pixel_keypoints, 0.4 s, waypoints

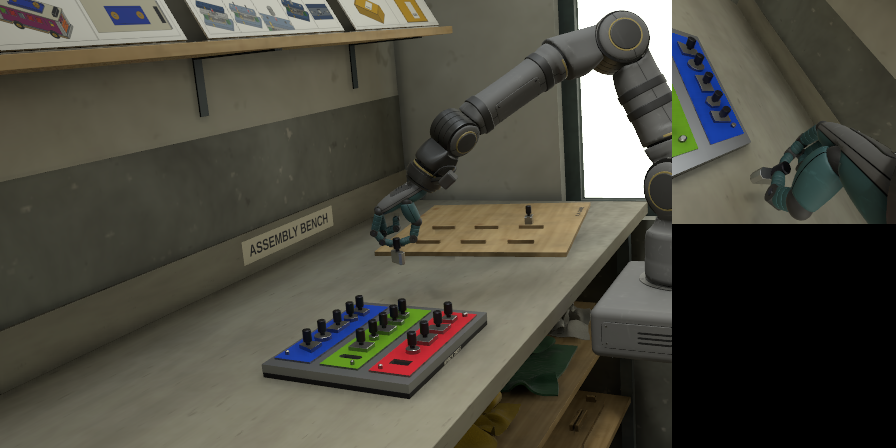R 102 40 1346, 8 97 22, -98 3 19, 3, tips 15 27 90, 15 48 92, 6 38 53. Base. Camera 433, -10 -97 -21

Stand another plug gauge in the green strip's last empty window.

R532459375543575379532576374t501506498i501494497m500500500 B500500500
